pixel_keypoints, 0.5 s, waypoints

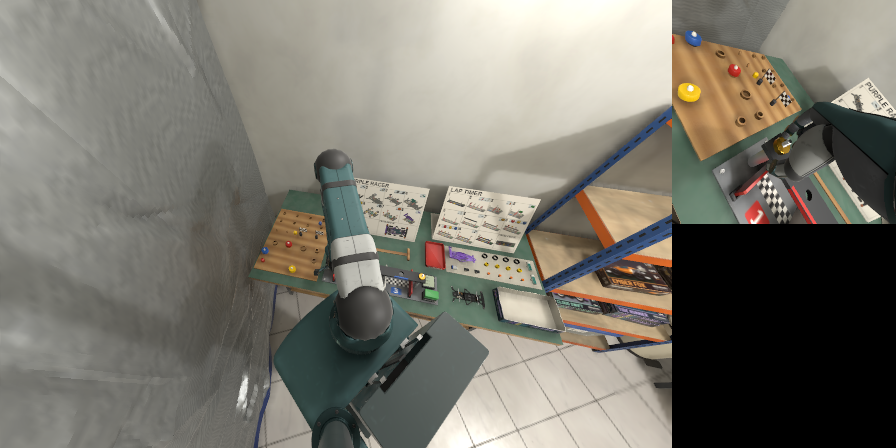R -25 170 1025, -1 58 82, -18 -81 57, 21, tips 15 25 124, 16 79 126, 6 43 74. Base. Camera 1053, 0 -59 -81

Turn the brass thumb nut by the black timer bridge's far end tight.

R497538495497560500497554489t500500500i504459487m500500500 B499500499
